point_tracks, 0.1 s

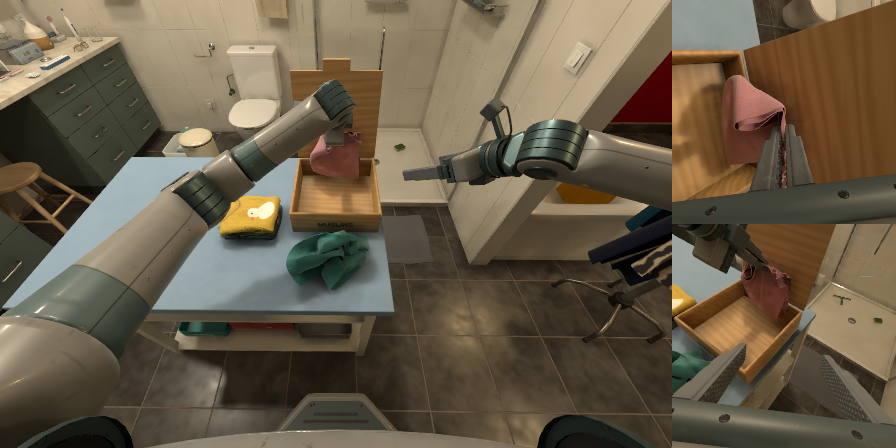R 219 -136 621, -37 -10 92, 87 -37 31, 104. L -1 -279 791, 1 -12 99, 1 -99 -12, 6. Base. Head 0 50. Camera 638, 0 -64 -77
0: (468.3, 160.6, 0.511)
1: (405.6, 174.7, 0.602)
2: (444.9, 159.0, 0.641)
10: (334.1, 121.3, 0.672)
11: (334.8, 127.7, 0.790)
12: (334.7, 136.4, 0.793)
base: (0.000, 0.000, 0.000)
head: (-0.002, 0.872)

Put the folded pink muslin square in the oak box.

0: (468.3, 160.7, 0.511)
1: (405.7, 174.8, 0.602)
2: (444.9, 159.1, 0.641)
10: (334.2, 125.1, 0.694)
11: (334.9, 130.1, 0.811)
12: (334.8, 138.6, 0.815)
